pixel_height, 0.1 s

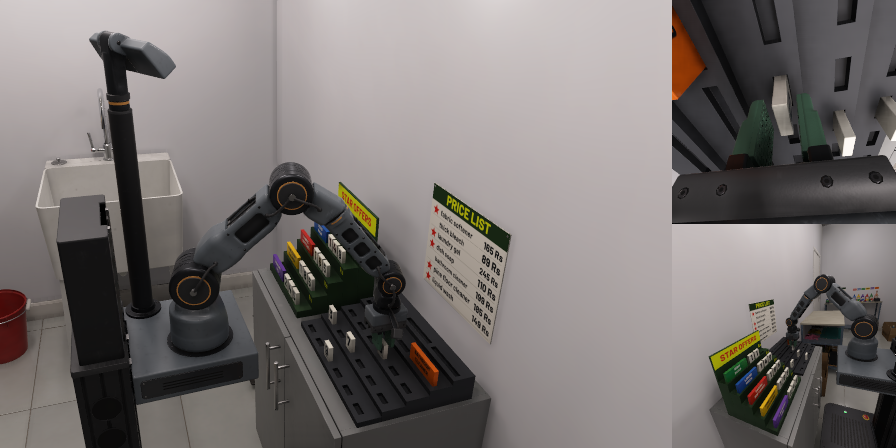R 159 890 1214, 0 100 1, -93 0 -36, 25. Base. Camera 978, 2 42 91, 100 -4 0

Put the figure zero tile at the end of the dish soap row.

R382340089500500500475 B500500500
